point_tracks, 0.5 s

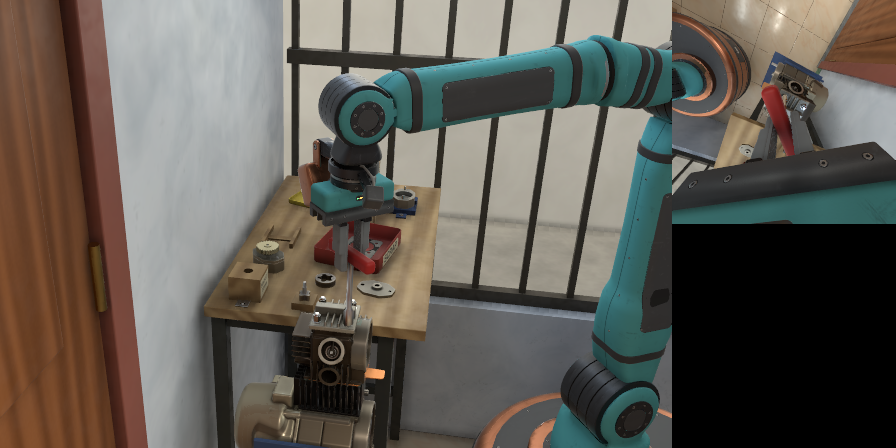R 20 52 1082, -3 91 42, -87 19 -46, 20. Base. Camera 712, 3 -91 -42
0: (352.1, 181.6, 1.031)
1: (360.7, 255.6, 1.091)
2: (337.2, 261.3, 1.073)
base: (0.000, 0.000, 0.000)

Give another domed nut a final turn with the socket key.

0: (352.0, 166.8, 1.022)
1: (353.4, 242.7, 1.080)
2: (344.3, 247.2, 1.066)
